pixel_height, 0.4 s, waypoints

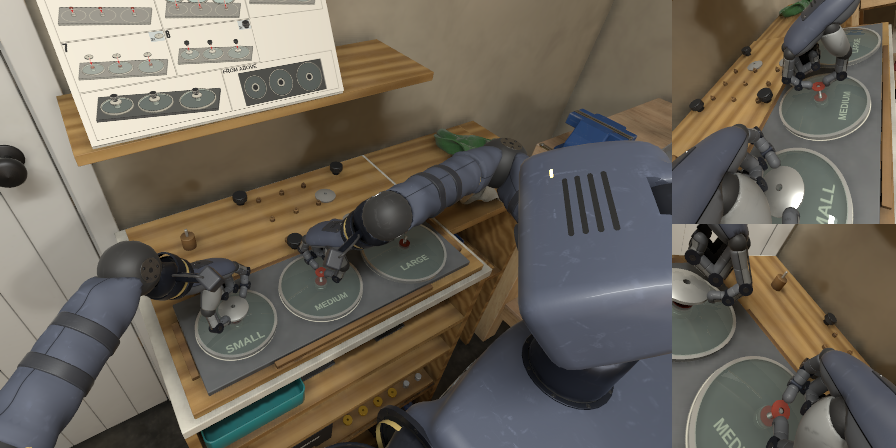R 5 604 517, 0 100 0, -78 0 62, 7, tips 18 31 107, 18 61 108, 7 45 63, -10 43 56, -22 42 51. L -136 600 422, 28 95 -12, -32 -2 -95, 28, tips 16 -17 107, 16 -76 108, 7 -45 63, -10 -43 56, -22 -42 51. Base. Camera 671, 4 68 73, 100 -5 0

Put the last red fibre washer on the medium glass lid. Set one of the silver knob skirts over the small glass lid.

R321273063500500500493t500506497i501493496m500500500r500500500l500500500 L236312064500500500485t500493499i501508498m500500500r500500500l500500500 B500500500
